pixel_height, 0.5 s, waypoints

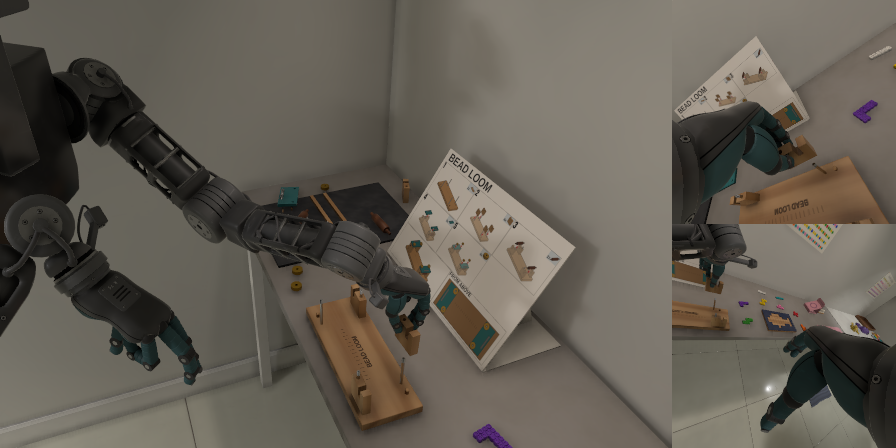R -237 568 522, 0 100 0, 94 0 -35, 96, tips 15 -12 123, 24 105 124, 6 106 125, -10 40 66. L 126 711 737, 1 100 4, -88 3 -47, 11, tips 15 -34 125, 24 -60 126, 7 -61 125, -11 -43 56. Base. Camera 866, 0 56 83, 100 0 0

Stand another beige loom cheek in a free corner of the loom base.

R153357298500500500500t500500500i499500500m500500500r500500500 L406336146499505500489t502488496i499507498m500504498r500500500 B500500500
